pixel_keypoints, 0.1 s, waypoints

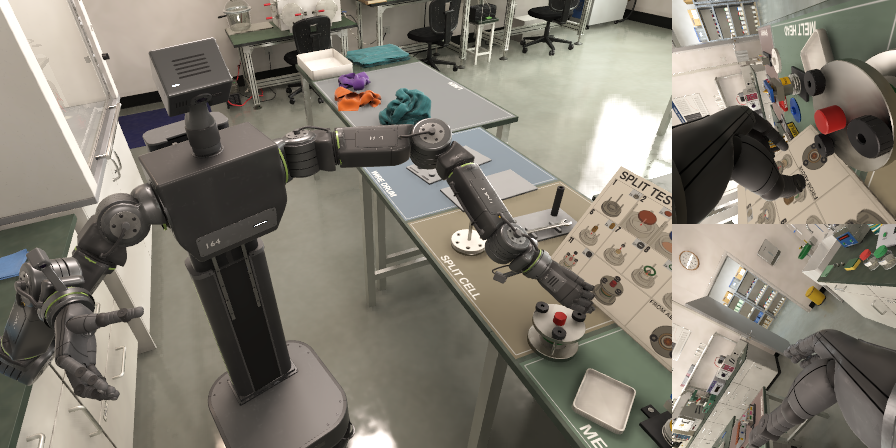R -274 158 553, 98 1 -22, -14 80 -59, 81, tips 13 -10 103, 18 89 104, 3 90 105, -11 90 102, -24 88 86. L 519 160 916, 85 30 43, -20 -58 79, 20, tips 13 -17 104, 13 -62 105, 5 -37 62, -8 -34 55, -18 -33 50. Base. Camera 852, -8 -79 -60

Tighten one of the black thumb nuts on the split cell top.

R187636446287590446249706440 L714563464745578464756594468t500500500i500501500m500500500r500500500l500500500 B500500500
